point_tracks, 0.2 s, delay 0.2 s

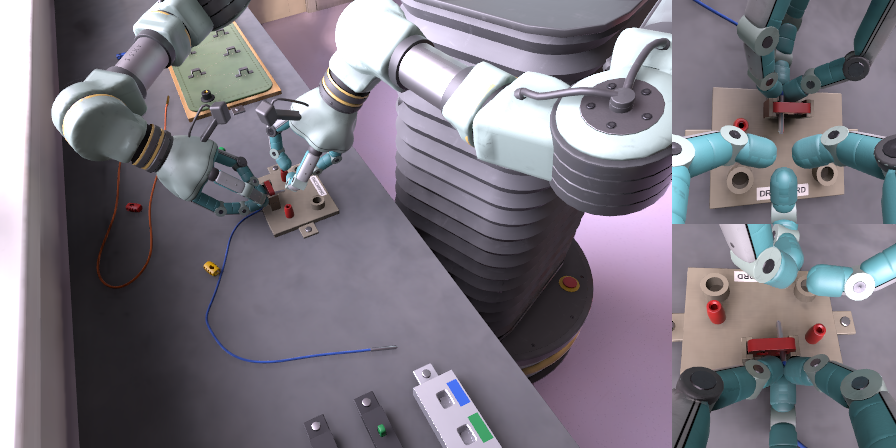R -118 -38 715, 75 37 55, -5 86 -51, 0, tips 0 -9 146, 7 5 146, -6 3 145. L -65 -73 701, -46 58 67, -74 -67 6, 13, tips 0 15 133, 13 -7 133, -12 -7 133. Base. Camera 527, -8 -67 -74
0: (182.3, 162.6, 0.649)
1: (257.3, 192.3, 0.720)
2: (255.5, 203.5, 0.709)
3: (0.000, -0.009, 0.146)
4: (0.007, 0.005, 0.146)
5: (-0.006, 0.003, 0.145)
10: (327.4, 113.9, 0.620)
11: (282.3, 166.2, 0.702)
12: (298.9, 181.1, 0.700)
13: (0.000, 0.015, 0.133)
14: (0.013, -0.007, 0.133)
15: (-0.012, -0.007, 0.133)
base: (0.000, 0.000, 0.000)

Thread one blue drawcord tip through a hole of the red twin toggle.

0: (182.2, 162.5, 0.649)
1: (257.7, 189.9, 0.722)
2: (255.1, 206.0, 0.707)
3: (0.000, -0.014, 0.147)
4: (0.012, 0.007, 0.147)
5: (-0.012, 0.007, 0.147)
10: (327.3, 113.9, 0.620)
11: (282.3, 166.2, 0.702)
12: (298.9, 181.0, 0.700)
13: (0.000, 0.014, 0.133)
14: (0.012, -0.007, 0.133)
15: (-0.013, -0.008, 0.133)
